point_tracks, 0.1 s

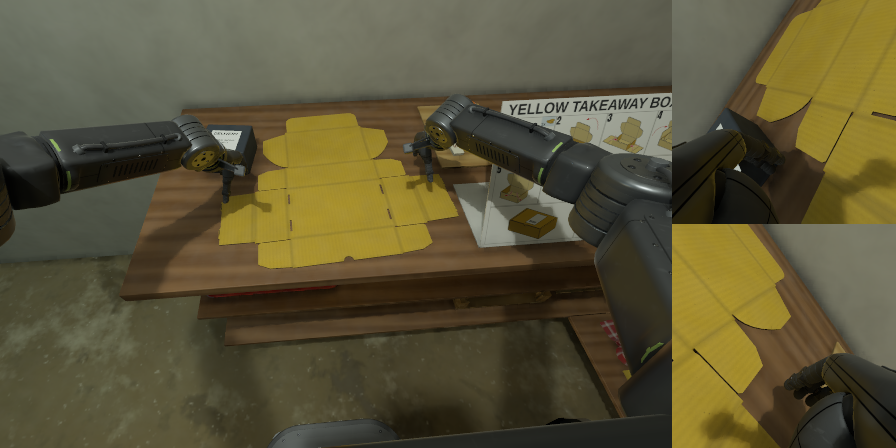R 211 -143 766, 17 63 76, -14 -74 65, 81, tips 13 -10 103, 18 89 104, 3 90 105, -11 90 102, -24 88 86. L -232 -91 728, -12 64 76, -19 74 -65, 81, tips 13 11 103, 20 -89 104, 5 -90 105, -8 -33 56, -17 -32 51. Base. Head -5 53. Camera 1417, 0 -59 -80
0: (424.8, 120.0, 0.675)
1: (429.4, 177.3, 0.733)
2: (416.2, 151.3, 0.799)
3: (0.013, -0.010, 0.103)
4: (0.018, 0.089, 0.104)
5: (0.003, 0.090, 0.105)
6: (-0.011, 0.090, 0.102)
7: (-0.024, 0.088, 0.086)
10: (226.2, 139.0, 0.637)
11: (224.6, 198.1, 0.695)
12: (242.1, 169.4, 0.761)
13: (0.013, 0.011, 0.103)
14: (0.020, -0.089, 0.104)
15: (0.005, -0.090, 0.105)
16: (-0.008, -0.033, 0.056)
17: (-0.017, -0.032, 0.051)
base: (0.000, 0.000, 0.000)
head: (-0.081, 0.931)

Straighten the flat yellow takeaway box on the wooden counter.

0: (421.8, 130.1, 0.695)
1: (426.5, 185.1, 0.753)
2: (413.8, 159.1, 0.819)
10: (229.9, 148.9, 0.656)
11: (228.1, 205.6, 0.715)
12: (244.8, 176.9, 0.780)
13: (0.013, 0.010, 0.103)
17: (-0.017, -0.032, 0.050)
